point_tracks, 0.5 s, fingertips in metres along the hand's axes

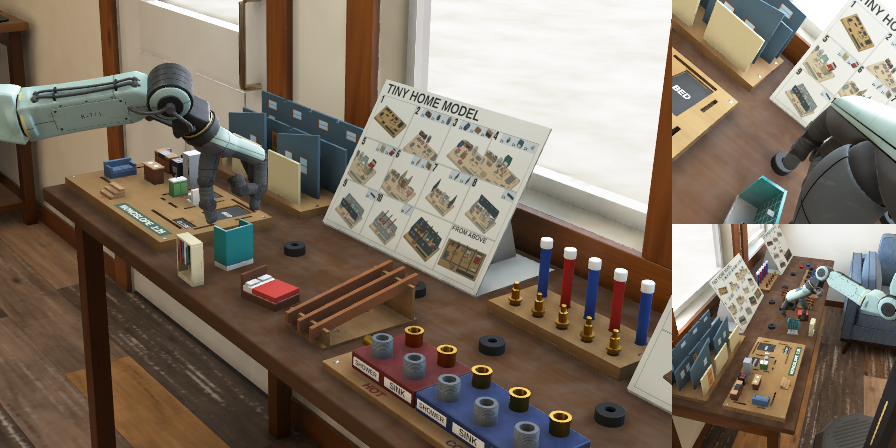R -177 -29 1849, 0 93 37, 76 -24 60, 46, tips 19 12 149, 19 101 150, 8 52 90, -13 48 79. Base. Camera 721, 2 -93 -36
0: (229.5, 139.3, 1.804)
1: (216.5, 210.6, 1.829)
2: (247.8, 201.6, 1.869)
3 thumb: (0.019, 0.012, 0.149)
4 index: (0.019, 0.101, 0.150)
5 middle: (0.008, 0.052, 0.090)
6 ring: (-0.013, 0.048, 0.079)
base: (0.000, 0.000, 0.000)

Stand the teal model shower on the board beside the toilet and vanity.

0: (230.7, 143.3, 1.802)
1: (217.7, 214.8, 1.826)
2: (248.6, 205.5, 1.867)
